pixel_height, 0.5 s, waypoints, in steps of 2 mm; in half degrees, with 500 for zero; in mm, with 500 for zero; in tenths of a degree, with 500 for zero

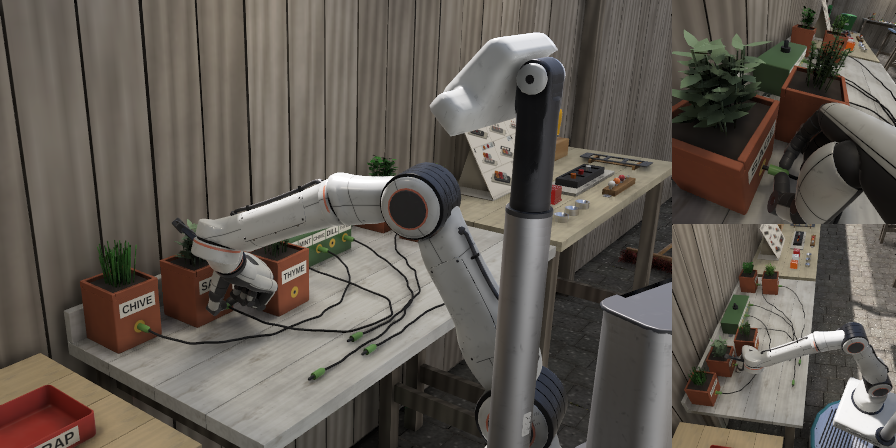R -233 688 1438, -34 90 27, 62 0 79, 0, tips 25 50 155, 26 77 158, 9 63 91, -14 60 81, -31 59 74. Base. Camera 1573, 0 33 95, 100 0 0

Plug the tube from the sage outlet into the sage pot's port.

R223306443500502500500t505527485i505475483m500500498r499501498l500501499
